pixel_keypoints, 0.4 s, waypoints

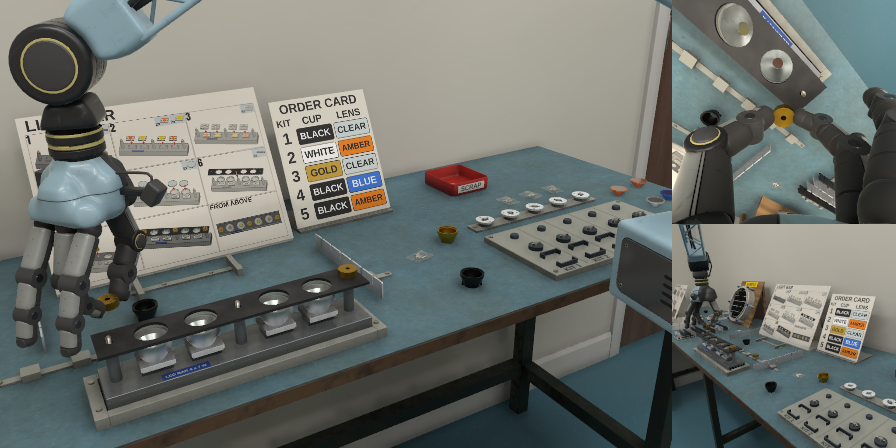R -278 84 793, 4 92 38, -37 37 -85, 19, tips 0 -22 175, 30 95 176, 0 19 177, -30 96 176. Base. Camera 1308, -4 -92 -39

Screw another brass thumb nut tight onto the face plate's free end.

R250471480267605473269619489t500518492i500500500m500472487r500500500
